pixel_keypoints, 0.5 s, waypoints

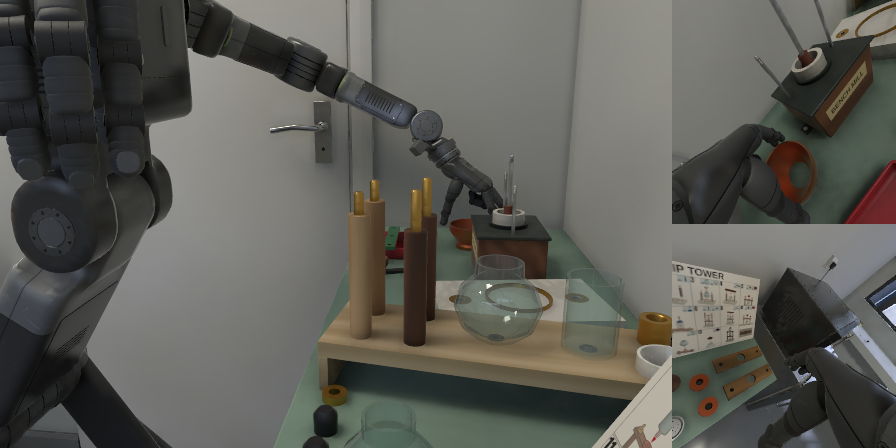R -110 -44 277, 2 96 27, 36 24 -90, 96, tips 15 -12 123, 21 106 124, 4 106 125, -13 107 122, -28 104 102. L 285 -2 1210, 4 96 27, -88 -10 47, 96, tips 15 12 123, 24 -105 124, 6 -105 125, -10 -41 61, -22 -40 55. Base. Camera 377, -3 -96 -26

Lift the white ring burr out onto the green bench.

R237071499272349500274385500 L635397496612479492657485499t500484502i500514501m500511500r500501506l501501505 B500500500
